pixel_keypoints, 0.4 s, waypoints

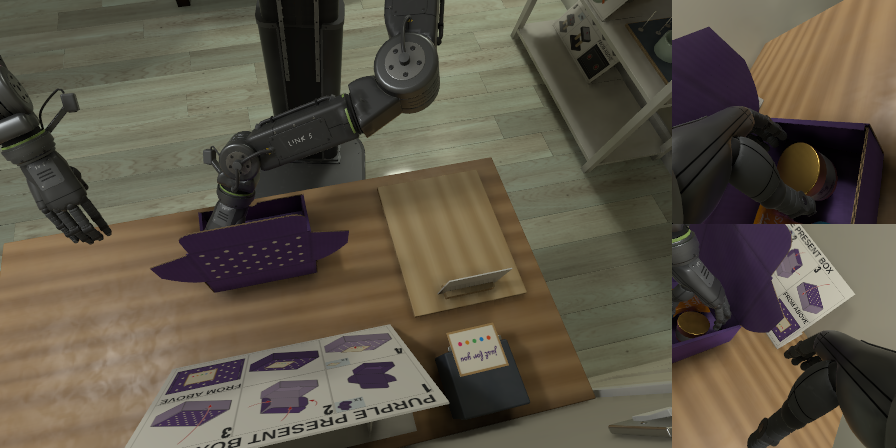R -398 -25 686, -2 41 91, 53 77 -34, 81, tips 13 -10 103, 18 89 104, 3 90 105, -11 90 102, -24 88 86. L -214 32 822, -3 42 91, 46 -80 38, 68, tips 13 1 105, 18 -79 106, 3 -79 105, -11 -80 102, -23 -81 90. Base. Camera 1636, 2 -41 -91

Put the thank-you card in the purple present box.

R214418500248442500268512500 L417443443433472445421509458t500483500i500518500m500516500r500518500l500518502 B500500500
